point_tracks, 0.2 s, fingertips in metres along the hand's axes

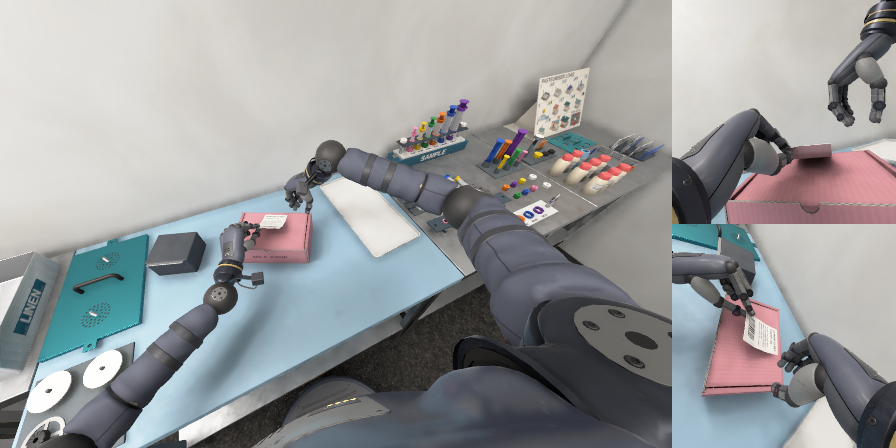R -106 -49 686, 3 66 75, -89 -33 32, 25, tips 15 27 125, 21 67 126, 4 67 125, -12 67 122, -28 69 109. L -238 12 674, 26 -32 91, 32 92 23, 0, tips 15 -40 124, 17 -51 125, 7 -45 64, -10 -43 56, -22 -42 51. Base. Head -19 50. Camera 1507, 0 -65 -76
0: (294.1, 174.5, 0.596)
1: (306.7, 209.1, 0.679)
2: (294.4, 204.6, 0.693)
3 thumb: (0.015, 0.027, 0.125)
4 index: (0.021, 0.067, 0.126)
5 middle: (0.004, 0.067, 0.125)
6 ring: (-0.012, 0.067, 0.122)
7 little: (-0.028, 0.069, 0.109)
10: (227.8, 243.1, 0.565)
11: (257.0, 230.1, 0.676)
12: (254.4, 224.0, 0.671)
13 thumb: (0.015, -0.040, 0.124)
14 index: (0.017, -0.051, 0.125)
15 middle: (0.007, -0.045, 0.064)
16 ring: (-0.010, -0.043, 0.056)
17 little: (-0.022, -0.042, 0.051)
base: (0.000, 0.000, 0.000)
head: (-0.335, 0.866)

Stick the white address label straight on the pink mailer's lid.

0: (294.1, 174.4, 0.596)
1: (306.8, 209.1, 0.679)
2: (294.3, 204.5, 0.693)
5 middle: (0.004, 0.067, 0.126)
10: (228.6, 246.1, 0.570)
11: (257.7, 233.0, 0.682)
12: (255.1, 226.8, 0.677)
13 thumb: (0.019, -0.047, 0.122)
14 index: (0.017, -0.044, 0.123)
17 little: (-0.022, -0.042, 0.052)
head: (-0.333, 0.866)
